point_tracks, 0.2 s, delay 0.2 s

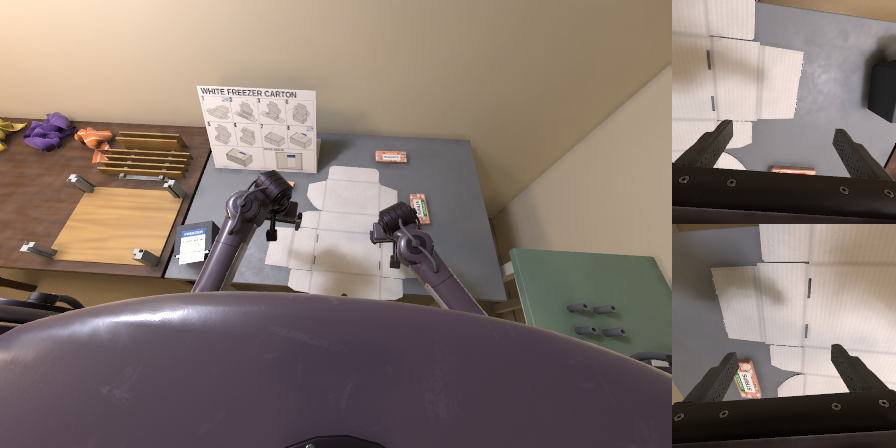R 173 47 759, 18 27 95, -98 6 17, 102. L -176 -2 751, -19 36 91, -98 -15 -14, 110. Base. Camera 836, 0 -45 -89
0: (394.3, 228.8, 0.645)
1: (413.7, 237.7, 0.748)
2: (372.2, 239.7, 0.769)
10: (274.3, 205.3, 0.641)
11: (253.2, 219.1, 0.742)
12: (297.6, 225.7, 0.760)
base: (0.000, 0.000, 0.000)

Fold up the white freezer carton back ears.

0: (393.5, 241.0, 0.663)
1: (406.1, 233.9, 0.768)
2: (386.5, 237.5, 0.786)
10: (290.4, 213.9, 0.655)
11: (269.1, 217.3, 0.750)
12: (291.5, 222.0, 0.777)
